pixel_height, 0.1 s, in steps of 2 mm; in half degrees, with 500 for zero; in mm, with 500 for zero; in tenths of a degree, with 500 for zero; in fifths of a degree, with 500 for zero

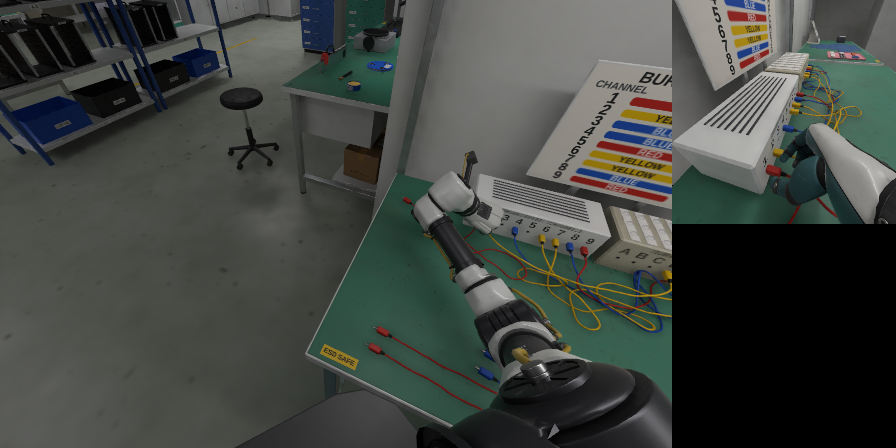R 413 545 548, 24 81 53, 90 1 -43, 13, tips 15 28 125, 15 67 126, 6 44 74, -10 40 66, -21 39 59. Base. Head -25 44. Camera 1435, 1 73 69, 100 -2 0

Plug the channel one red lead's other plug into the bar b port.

R471210458499496508501t500500500i500500500m500500500r500500500l500500500 B500500500 E501500
